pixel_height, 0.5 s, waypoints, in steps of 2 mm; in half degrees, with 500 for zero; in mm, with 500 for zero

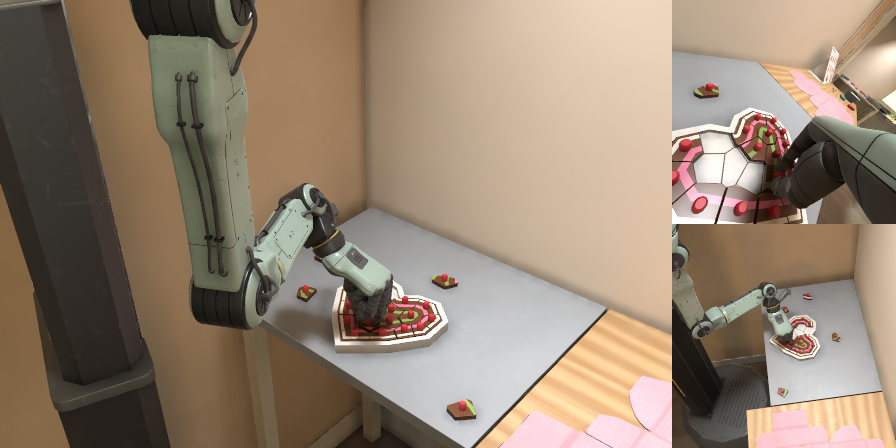R 33 871 1090, 0 100 0, 90 0 -44, 1, tips 20 42 148, 22 69 150, 8 54 76, -13 51 67. Camera 1719, -2 52 86, 100 4 0

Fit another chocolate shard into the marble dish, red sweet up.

R367314424500498500501t500499500i500501500m500500501r500500500
